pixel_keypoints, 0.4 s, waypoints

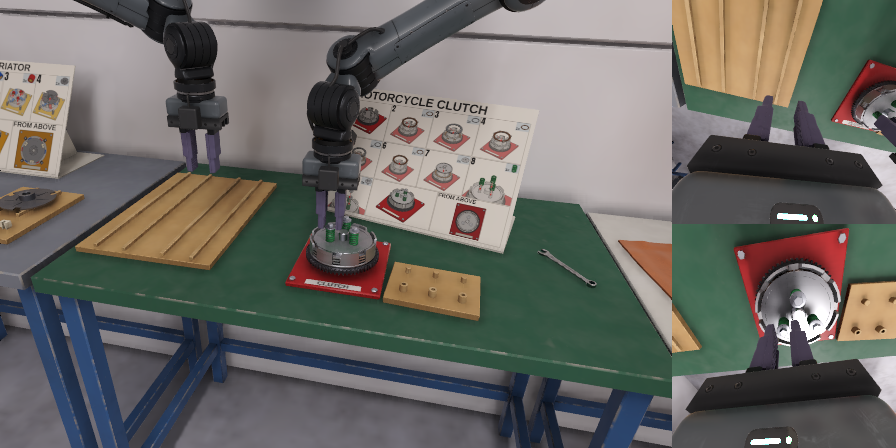R -10 -7 852, -3 89 46, 99 9 -12, 21. L -247 -112 872, -3 88 47, 99 8 -9, 32. Base. Camera 488, 3 -89 -46

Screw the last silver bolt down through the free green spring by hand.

R495400500488493498499494501 L361312500 B500500500
